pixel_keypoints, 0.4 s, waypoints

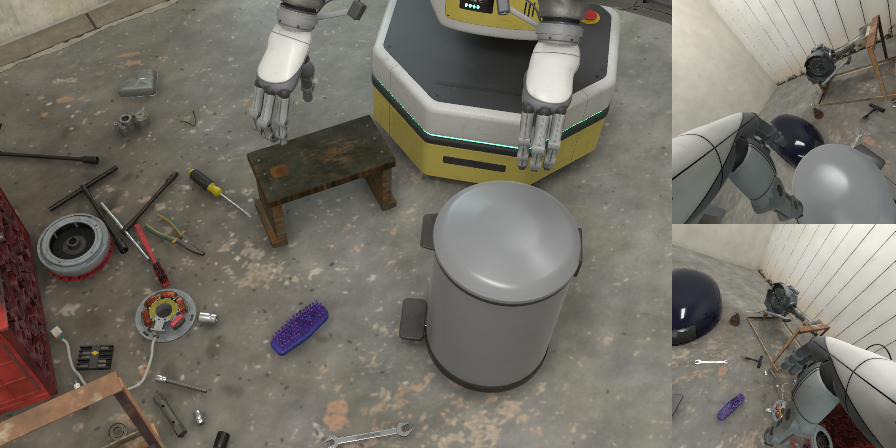R -67 -177 1326, 7 59 81, -50 72 -48, 85, tips 10 1 135, 25 103 136, 7 101 135, -11 100 131. L 297 -130 1238, 6 67 74, 24 -73 64, 82, tips 11 -4 135, 25 -101 136, 6 -104 135, -11 -102 131. Camera 1510, -5 -58 -81

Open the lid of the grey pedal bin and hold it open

R431324536462379525422423539t501512500i500492499m500493500r500498500 L661279524660364507655403516t501474499i499514500m500510500r500503500
